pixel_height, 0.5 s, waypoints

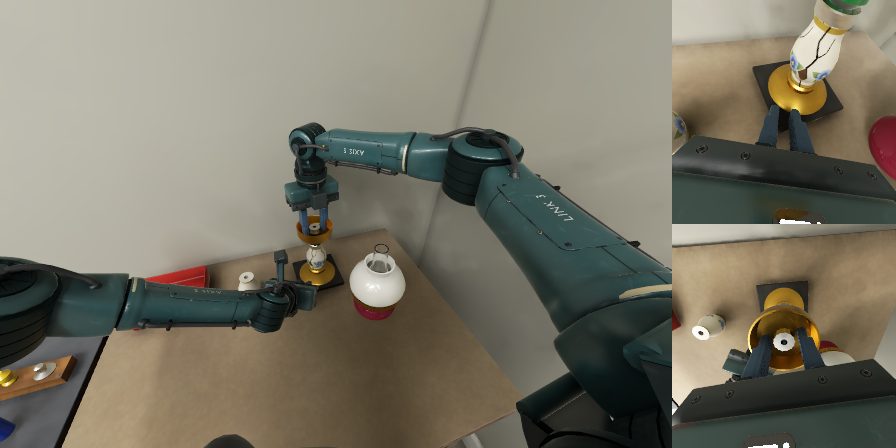R -53 364 491, 0 100 0, 89 0 47, 37. L -84 505 430, 16 60 78, 98 0 -21, 15. Base. Camera 532, 0 59 81, 100 0 0

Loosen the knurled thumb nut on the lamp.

R313226168500624500500 L302285023499500500500
